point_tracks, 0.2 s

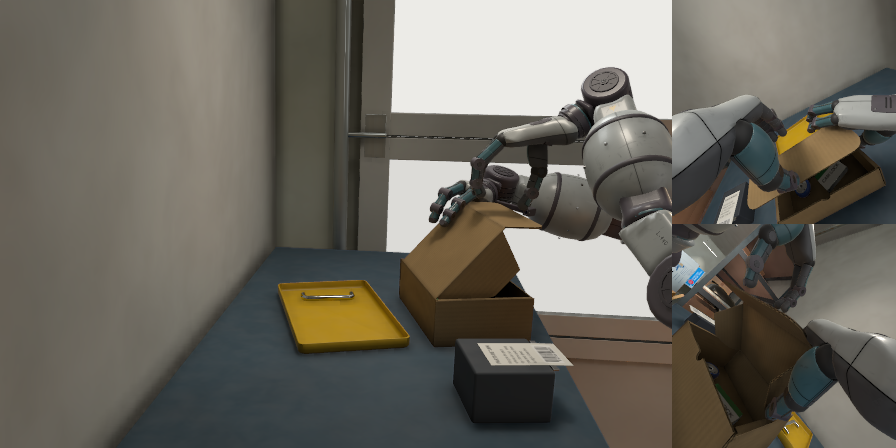R 230 21 1351, -56 75 -35, -32 -59 -75, 93, tips 21 2 155, 30 115 155, 6 116 154. L 311 -57 1235, -30 93 19, 95 28 13, 70, tips 22 -13 153, 30 -103 155, 6 -103 155. Base. Camera 455, 2 -98 -22
0: (475.7, 190.1, 1.393)
1: (452.6, 248.6, 1.393)
2: (442.0, 216.8, 1.308)
3: (0.021, 0.002, 0.155)
4: (0.030, 0.115, 0.155)
5: (0.006, 0.116, 0.154)
10: (524.0, 131.0, 1.213)
11: (523.2, 199.5, 1.241)
12: (478.9, 185.7, 1.229)
13: (0.022, -0.013, 0.153)
14: (0.030, -0.103, 0.155)
15: (0.006, -0.103, 0.155)
base: (0.000, 0.000, 0.000)

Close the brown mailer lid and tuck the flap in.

0: (474.4, 192.4, 1.394)
1: (451.2, 250.6, 1.392)
2: (440.8, 219.2, 1.309)
3: (0.021, 0.002, 0.154)
4: (0.030, 0.113, 0.155)
5: (0.006, 0.115, 0.154)
10: (522.2, 130.8, 1.215)
11: (521.4, 199.3, 1.243)
12: (477.2, 185.5, 1.231)
